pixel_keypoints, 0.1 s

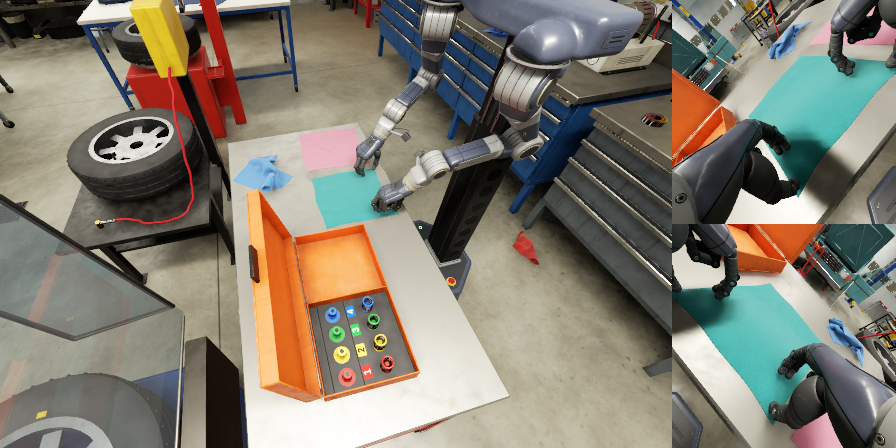R 126 -213 1204, 1 64 77, -84 42 -34, 42, tips 15 19 124, 23 75 125, 7 76 125, -10 40 66, -21 39 60. L 181 -57 1073, 1 64 77, 100 3 -4, 42, tips 15 -18 125, 24 -75 126, 7 -76 125, -10 -40 66, -22 -39 60. Base. Camera 817, -1 -63 -77

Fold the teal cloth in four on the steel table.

R533381501536415499525422503t500500500i500500500m500500500r500500500l501500499 L555438501560476501539474501t500500500i500500500m500500500r500500499l500500500 B500500500
